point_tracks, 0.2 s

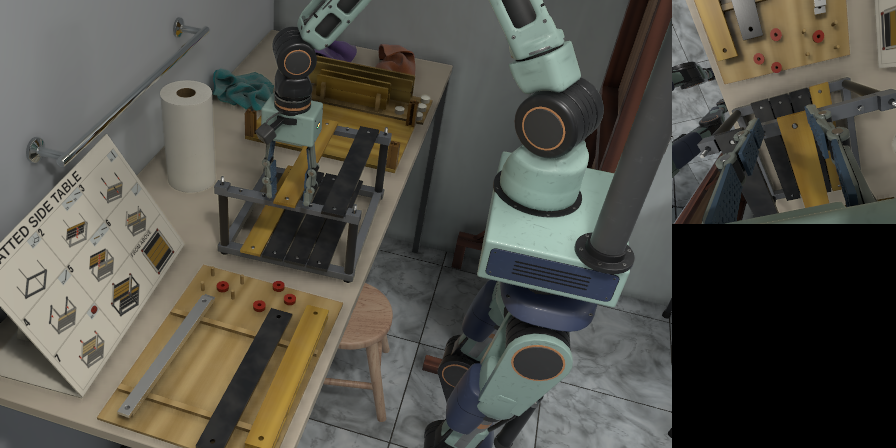R -87 -64 1400, -7 77 64, -96 -22 16, 58. Camera 1049, 7 -77 -63
0: (290.6, 134.5, 1.324)
1: (308.6, 193.0, 1.393)
2: (269.1, 184.3, 1.406)

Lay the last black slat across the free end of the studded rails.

0: (284.2, 152.4, 1.289)
1: (302.8, 211.8, 1.358)
2: (262.4, 202.4, 1.371)
